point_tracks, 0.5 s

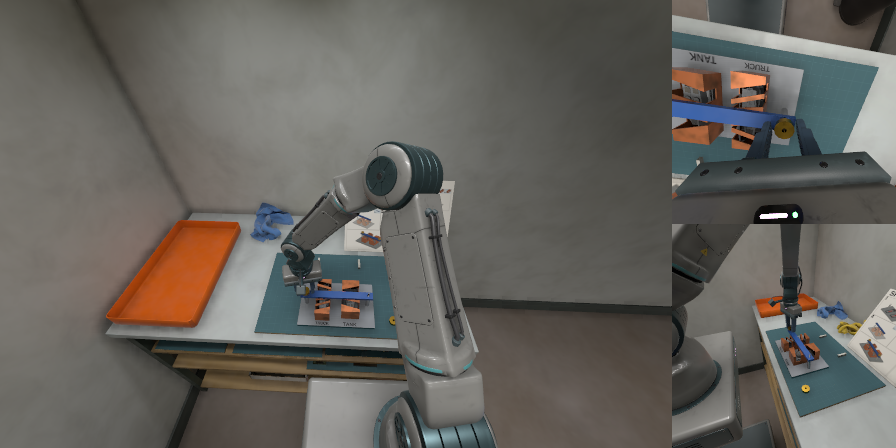R -99 215 793, 0 72 69, -98 14 -14, 34. Base. Camera 1595, 0 -73 -69
0: (300.7, 267.3, 0.710)
1: (312.7, 288.0, 0.797)
2: (295.9, 290.9, 0.789)
base: (0.000, 0.000, 0.000)

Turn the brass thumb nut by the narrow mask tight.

0: (300.9, 267.1, 0.711)
1: (309.9, 288.3, 0.797)
2: (299.0, 290.7, 0.790)
